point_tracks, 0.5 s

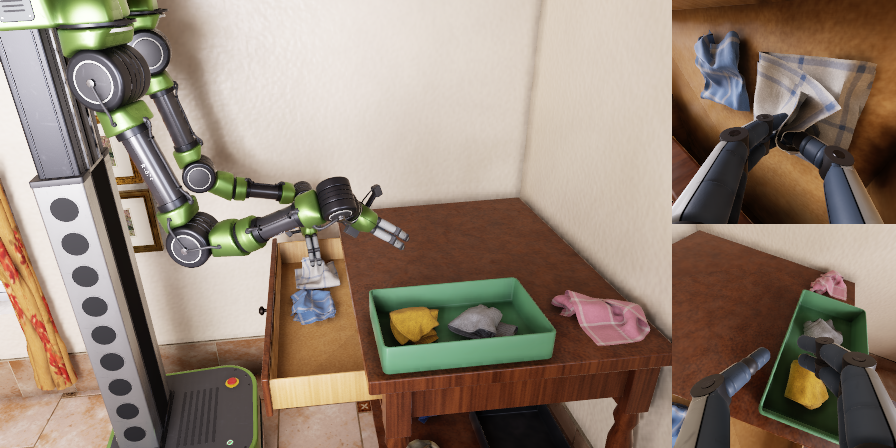R 143 36 1206, 77 45 45, 42 17 -89, 30, tips 0 -24 146, 12 23 147, -12 23 147. L -70 129 1737, 20 98 -10, -8 12 99, 0, tips 0 4 145, 12 -2 146, -12 -5 147. Base. Camera 1542, -5 -90 -43
0: (357.2, 215.5, 1.152)
1: (389.6, 236.2, 1.228)
2: (400.7, 240.3, 1.184)
3: (0.000, -0.024, 0.146)
4: (0.012, 0.023, 0.147)
5: (-0.012, 0.023, 0.147)
10: (307.9, 226.5, 1.749)
11: (314.4, 260.7, 1.747)
12: (314.7, 260.4, 1.727)
13: (0.000, 0.004, 0.145)
14: (0.012, -0.002, 0.146)
15: (-0.012, -0.005, 0.147)
base: (0.000, 0.000, 0.000)

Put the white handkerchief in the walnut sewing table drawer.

10: (308.1, 228.0, 1.753)
11: (314.2, 262.1, 1.756)
12: (314.5, 262.2, 1.736)
13: (0.000, -0.026, 0.124)
14: (0.012, 0.022, 0.132)
15: (-0.012, 0.023, 0.132)
